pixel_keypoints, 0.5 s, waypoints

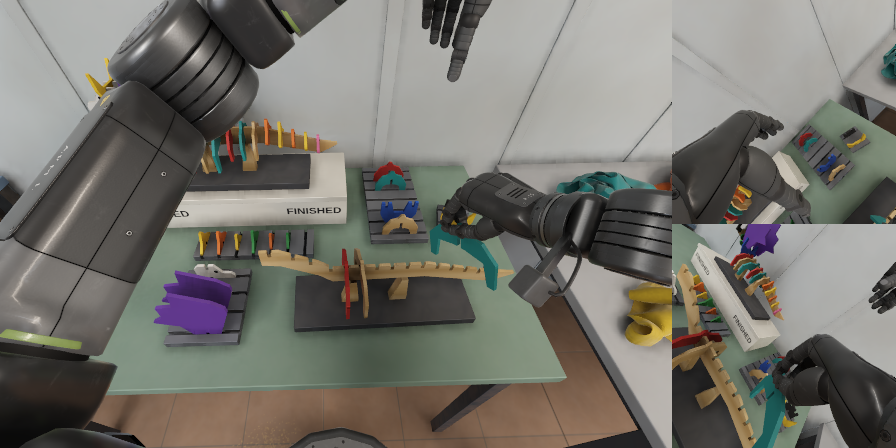R 183 6 466, -7 37 93, -53 -80 28, 0, tips 21 50 121, 25 57 126, 5 42 120, -10 43 56, -22 42 51. L 160 -230 418, 1 67 75, -24 73 -65, 96, tips 15 12 123, 21 -106 124, 4 -106 125, -13 -107 122, -28 -104 102. Base. Head 14 46. Camera 1401, -1 -67 -74

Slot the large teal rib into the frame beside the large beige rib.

R583489570565518570561500565t497514493i497485494m501498499r500500500l500500500 L647103501 B500500500
